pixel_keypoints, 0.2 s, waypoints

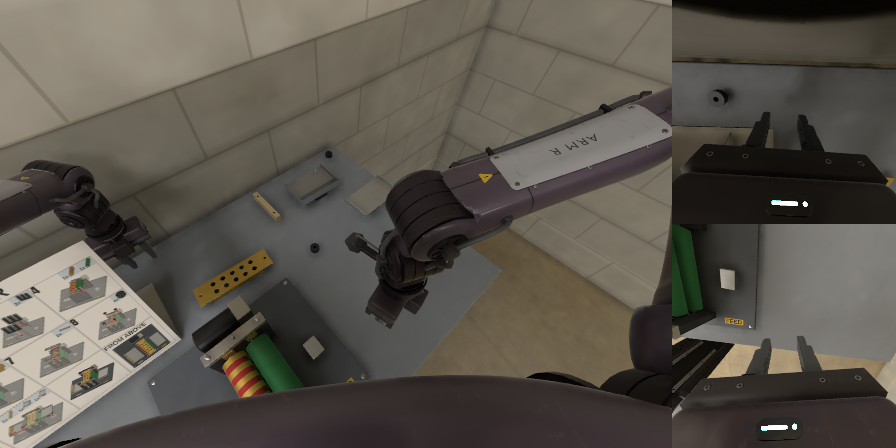R 97 158 515, 0 59 81, 58 -66 48, 36. L -508 90 719, 0 59 81, 78 -50 37, 39. Base. Camera 1511, 0 -59 -81

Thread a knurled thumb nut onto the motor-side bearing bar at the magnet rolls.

R562584501 L229541451279566459254586457 B500500500
